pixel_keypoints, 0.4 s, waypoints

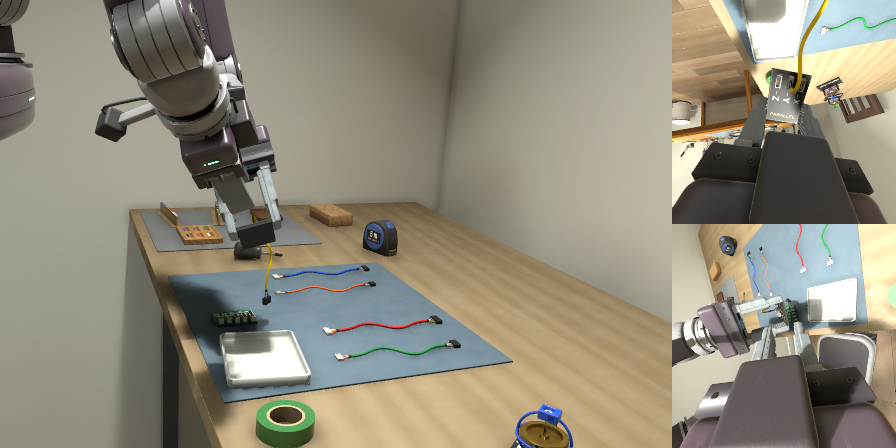R -112 -40 728, 16 53 83, 23 80 -55, 28. L -103 -1 807, 28 89 -35, 96 -26 12, 44. Camera 387, 7 -96 -25

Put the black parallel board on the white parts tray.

R347335384400427398400482392 L411414428447552473403563470
